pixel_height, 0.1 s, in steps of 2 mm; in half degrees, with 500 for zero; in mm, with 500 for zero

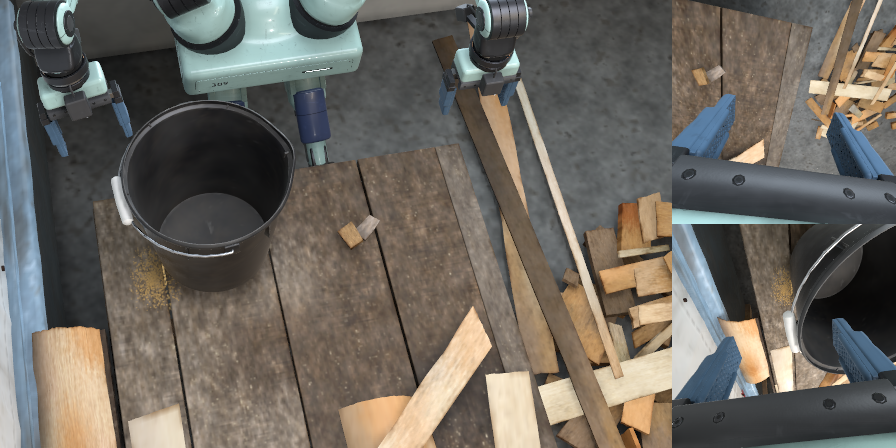R -285 1380 857, 19 96 -22, 94 -11 32, 94. L 335 1416 979, 0 100 0, 98 0 22, 94. Camera 2489, 6 89 46, 100 -7 0

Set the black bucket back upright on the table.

done
